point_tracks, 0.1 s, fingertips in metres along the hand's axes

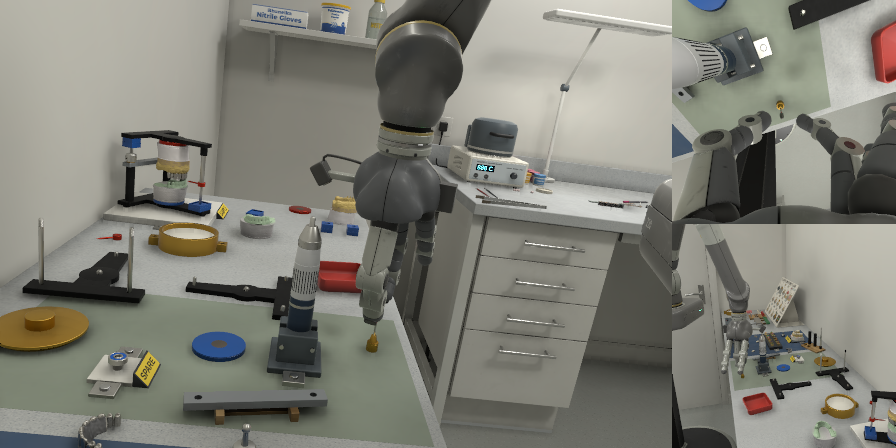R 54 86 660, -11 93 34, 33 -28 90, 34, tips 0 -30 176, 30 124 157, 0 27 178, -30 124 157. Camera 1181, 13 -96 -26
0: (394.4, 199.7, 0.620)
1: (373.7, 303.0, 0.636)
2: (385.0, 285.2, 0.684)
3 thumb: (0.000, -0.030, 0.176)
4 index: (0.030, 0.124, 0.157)
5 middle: (0.000, 0.027, 0.178)
6 ring: (-0.030, 0.124, 0.157)

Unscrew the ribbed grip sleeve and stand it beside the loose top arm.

0: (396.3, 163.8, 0.607)
1: (375.3, 270.3, 0.622)
2: (386.7, 254.6, 0.671)
3 thumb: (0.000, -0.029, 0.176)
4 index: (0.030, 0.125, 0.157)
6 ring: (-0.030, 0.125, 0.157)
